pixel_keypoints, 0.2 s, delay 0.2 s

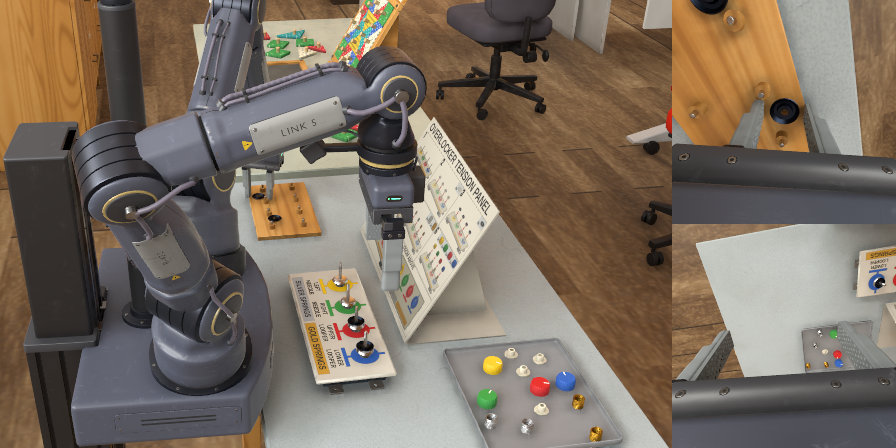R 57 37 1104, -2 87 49, -12 -48 87, 110. L -180 -72 2088, -2 87 49, -98 -12 17, 41. Base. Camera 1839, 1 -87 -49

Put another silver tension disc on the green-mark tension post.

R549413500554586500536505500 L421383500414450499431454501 B500500500
